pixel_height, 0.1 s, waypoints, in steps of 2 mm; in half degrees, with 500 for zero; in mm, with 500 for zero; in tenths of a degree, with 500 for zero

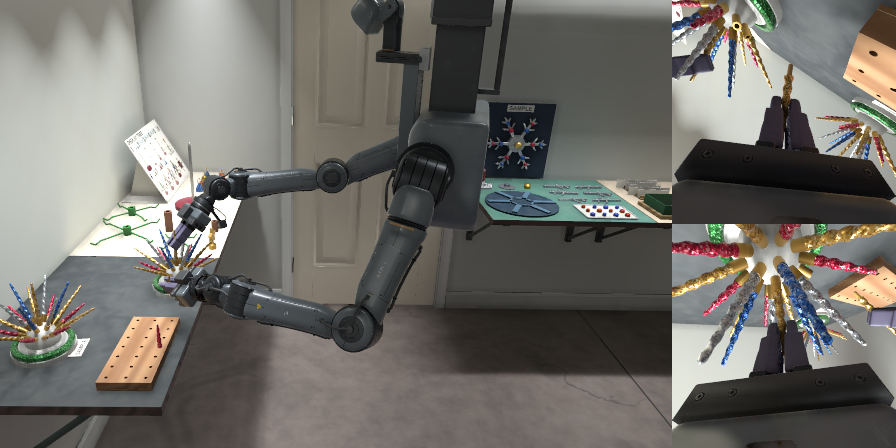R -455 690 1458, -55 69 -47, 66 1 -75, 10. L -422 720 1272, -79 26 55, -41 44 -80, 10. Base. Camera 1594, 1 39 92, 100 -3 0

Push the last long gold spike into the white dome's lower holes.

R174244451500500499490 L173277435516505508490 B500500501
